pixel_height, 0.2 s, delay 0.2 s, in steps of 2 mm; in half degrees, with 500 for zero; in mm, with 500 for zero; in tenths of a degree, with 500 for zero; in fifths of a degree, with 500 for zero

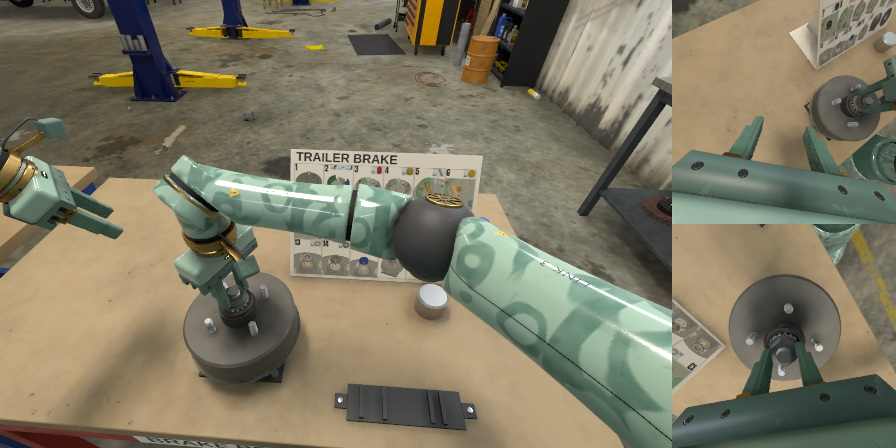R -173 440 315, 0 100 0, -50 0 -86, 32. L -380 345 390, 38 86 33, 64 1 -77, 56. Base. Head -12 42. Camera 1426, 0 67 74, 100 0 0

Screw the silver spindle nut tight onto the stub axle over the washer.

R233292492499500498513 L107219540 B500500500 E500500
